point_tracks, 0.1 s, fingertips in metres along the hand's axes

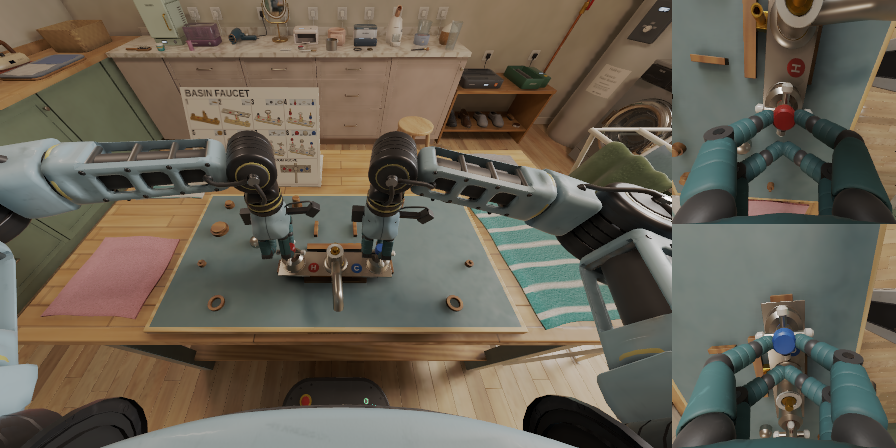R 82 51 493, 0 63 78, -7 78 -63, 17, tips 17 -16 130, 19 17 131, -19 6 126, -19 -4 126. L -120 51 492, 0 63 78, 10 77 -63, 17, tips 19 16 130, 19 -17 131, -19 -5 126, -19 4 126. Base. Head 0 51. Camera 534, 0 -63 -78
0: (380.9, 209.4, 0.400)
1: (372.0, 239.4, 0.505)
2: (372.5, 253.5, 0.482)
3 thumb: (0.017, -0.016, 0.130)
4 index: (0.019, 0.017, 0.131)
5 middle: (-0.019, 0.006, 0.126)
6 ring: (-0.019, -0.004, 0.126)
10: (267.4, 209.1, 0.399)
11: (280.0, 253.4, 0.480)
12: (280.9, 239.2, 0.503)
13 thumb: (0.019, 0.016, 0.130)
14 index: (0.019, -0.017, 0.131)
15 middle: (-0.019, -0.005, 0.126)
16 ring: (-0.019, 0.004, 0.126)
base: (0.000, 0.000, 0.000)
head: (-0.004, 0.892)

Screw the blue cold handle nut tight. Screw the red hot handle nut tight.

0: (380.5, 208.9, 0.399)
1: (372.0, 241.6, 0.499)
2: (372.2, 250.1, 0.486)
3 thumb: (0.019, 0.012, 0.115)
4 index: (0.017, -0.027, 0.098)
5 middle: (-0.019, -0.023, 0.105)
6 ring: (-0.019, 0.024, 0.105)
10: (266.2, 208.4, 0.399)
11: (278.7, 249.8, 0.485)
12: (280.0, 241.4, 0.499)
13 thumb: (0.018, -0.014, 0.113)
14 index: (0.020, 0.027, 0.098)
15 middle: (-0.019, 0.025, 0.103)
16 ring: (-0.019, -0.025, 0.103)
